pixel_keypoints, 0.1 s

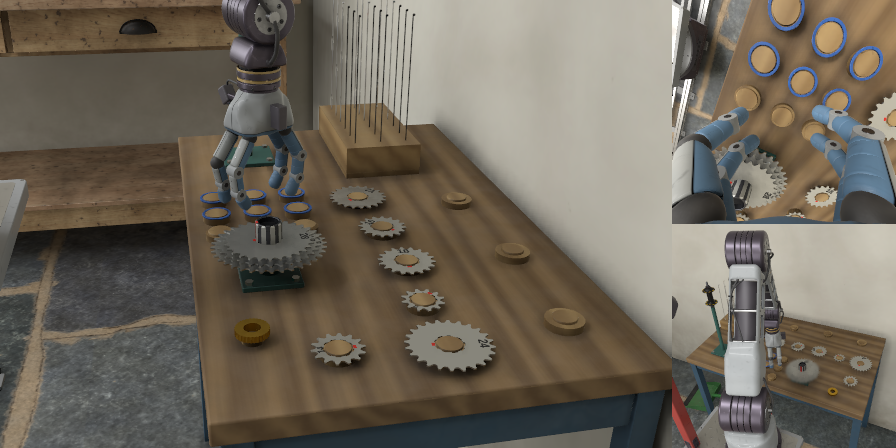R -109 -50 1168, -3 91 42, 74 -26 62, 71, tips 19 -47 147, 18 40 147, -18 40 147, -18 -39 147. Base. Camera 519, 1 -91 -42

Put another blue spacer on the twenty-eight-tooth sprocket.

R420334538398455551445445524t500509500i500490500m500489500r500505500 B500500500
